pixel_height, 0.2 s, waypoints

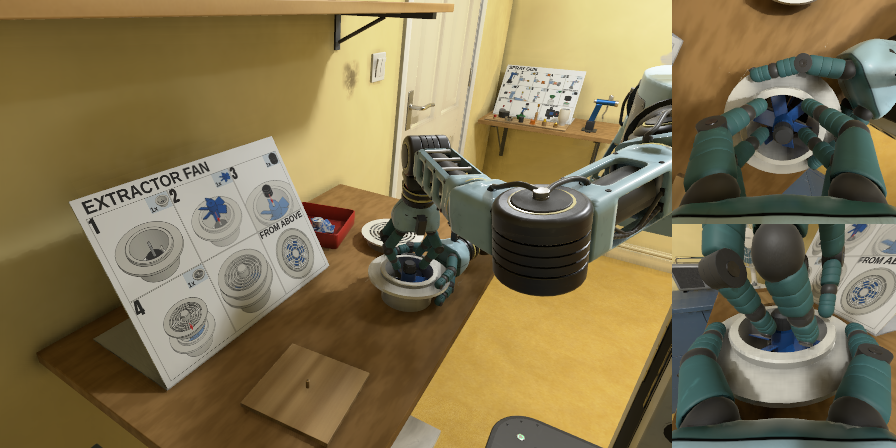R 163 477 734, -81 11 -58, -59 -1 81, 112, tips 20 -68 130, 19 71 129, -19 70 130, -19 -70 129. L 151 439 742, 0 98 19, 100 -1 7, 35, tips 19 26 131, 19 -25 131, -19 -25 131, -19 25 131. Base. Camera 520, 1 45 89, 100 -2 0

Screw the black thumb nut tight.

R412276038500500499500t498500500i500500500m500501500r500500500 L402257080500426501500t500500500i500500500m500500500r500500500 B500500500
